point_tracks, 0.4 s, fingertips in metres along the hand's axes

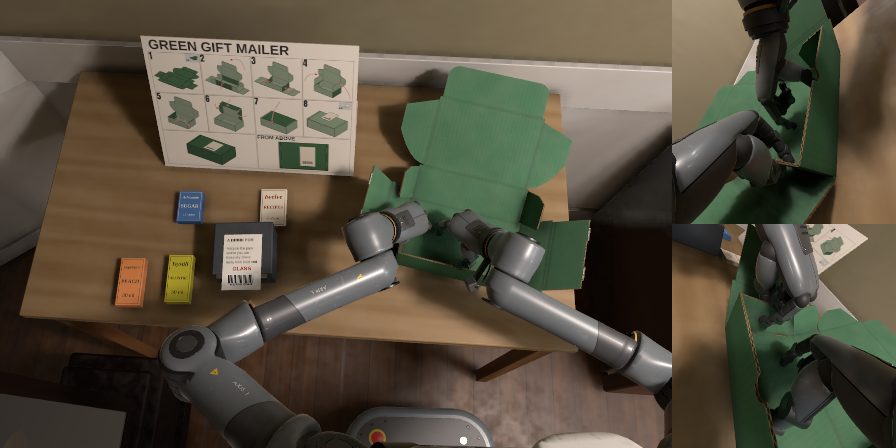R 249 44 1253, 0 34 94, -52 -80 29, 46, tips 19 4 123, 27 88 125, 6 44 75, -13 40 67. L 140 18 1236, -6 16 99, -88 45 -13, 0, tips 6 -43 121, 23 -45 121, 6 -45 64, -14 -42 56. Base. Camera 1213, -2 -35 -94
0: (466.1, 224.8, 1.140)
1: (463.4, 256.8, 1.244)
2: (445.2, 231.2, 1.263)
3 thumb: (0.019, 0.004, 0.123)
4 index: (0.027, 0.088, 0.125)
5 middle: (0.006, 0.044, 0.075)
6 ring: (-0.013, 0.040, 0.067)
10: (414.5, 222.5, 1.118)
11: (399.0, 234.0, 1.235)
12: (407.4, 229.6, 1.237)
13 thumb: (0.006, -0.043, 0.121)
14 index: (0.023, -0.045, 0.121)
15 middle: (0.006, -0.045, 0.064)
16 ring: (-0.014, -0.042, 0.056)
base: (0.000, 0.000, 0.000)

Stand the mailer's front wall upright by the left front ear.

0: (470.1, 223.9, 1.121)
1: (464.8, 253.6, 1.227)
2: (450.0, 232.4, 1.242)
3 thumb: (0.017, 0.014, 0.124)
4 index: (0.026, 0.077, 0.125)
10: (412.6, 222.7, 1.125)
11: (396.7, 234.0, 1.242)
12: (405.1, 229.8, 1.245)
13 thumb: (0.020, -0.066, 0.111)
14 index: (0.022, -0.030, 0.113)
16 ring: (-0.013, -0.043, 0.056)
